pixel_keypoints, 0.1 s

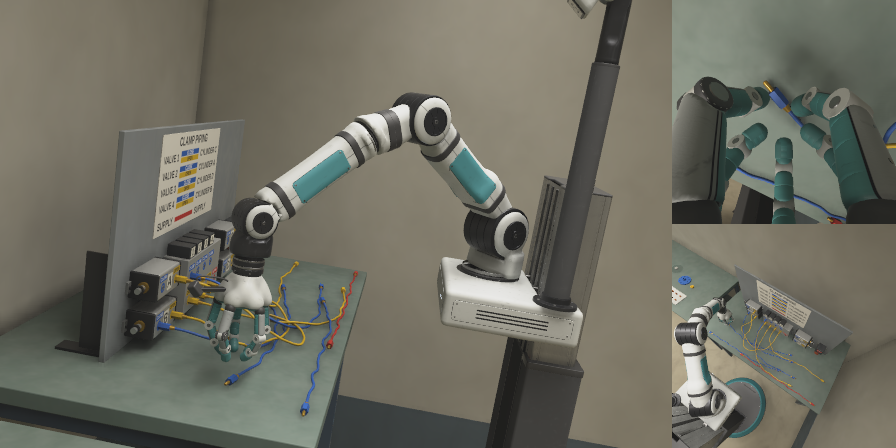R -189 236 1315, -16 98 14, 36 -7 93, 40, tips 0 -34 147, 23 -8 147, 15 20 146, -14 20 147, -23 -8 146. Base. Camera 565, 15 -97 -19

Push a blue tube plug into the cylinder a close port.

R410613505392710503408697507t500500500i499500500m500500500r500500500l500500500 B500500500
